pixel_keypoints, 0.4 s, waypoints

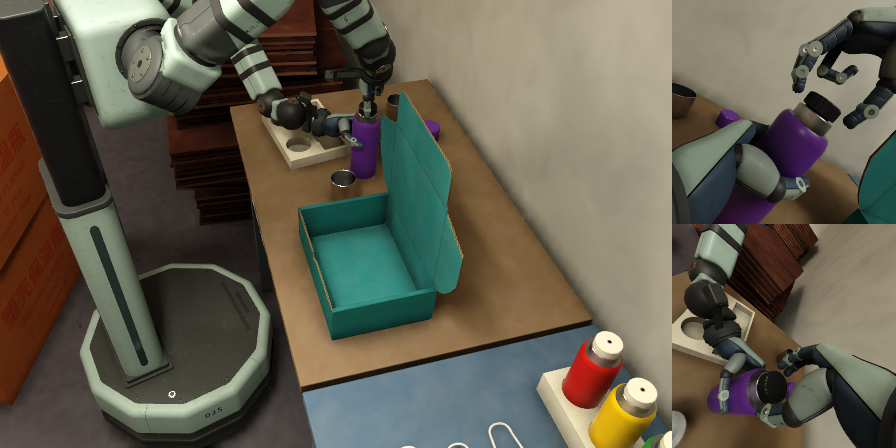R 68 -253 1308, 0 71 71, 8 -70 71, 50, tips 13 8 104, 20 71 105, 5 71 105, -8 34 55. L 75 -184 1360, 54 65 -53, -84 38 -38, 42, tips 13 -12 104, 18 -67 104, 4 -67 104, -10 -69 102. Base. Camera 1673, 1 -71 -71

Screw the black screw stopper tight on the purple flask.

R533245500537335500524306501t500500500i500500500m500500500r500500499 L503329500524379503541369498t503462488i499522496m500512497r501508499 B500500500
